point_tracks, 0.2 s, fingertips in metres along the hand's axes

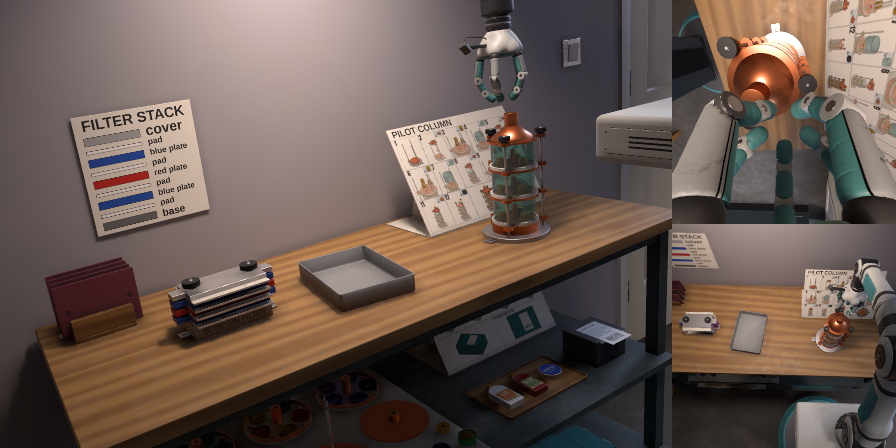R 399 -307 1514, 13 97 19, 49 -23 84, 34, tips 0 -25 146, 24 -8 147, 15 20 146, -14 21 146, -24 -8 147. Base. Camera 515, -12 -95 -28
0: (498.4, 42.3, 1.491)
1: (499.2, 94.8, 1.491)
2: (505.5, 93.3, 1.537)
3 thumb: (0.000, -0.025, 0.146)
4 index: (0.024, -0.008, 0.147)
5 middle: (0.015, 0.020, 0.146)
6 ring: (-0.014, 0.021, 0.146)
7 little: (-0.024, -0.008, 0.147)
base: (0.000, 0.000, 0.000)

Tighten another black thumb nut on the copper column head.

0: (504.8, 40.3, 1.483)
1: (509.5, 92.6, 1.482)
2: (505.5, 92.2, 1.534)
5 middle: (0.014, 0.021, 0.146)
6 ring: (-0.014, 0.021, 0.147)
7 little: (-0.025, -0.008, 0.146)
